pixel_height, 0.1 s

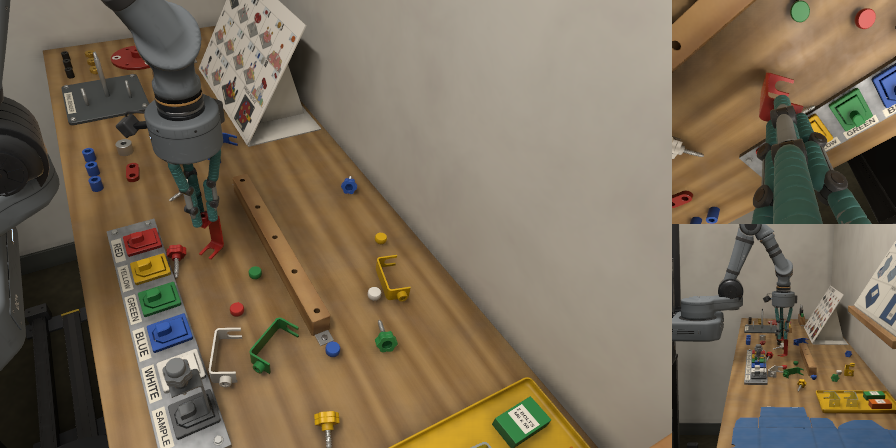R -199 559 605, 0 100 1, 56 1 -83, 16. Base. Camera 672, 3 69 73, 100 -4 0

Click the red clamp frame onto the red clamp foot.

R180199137499526500484
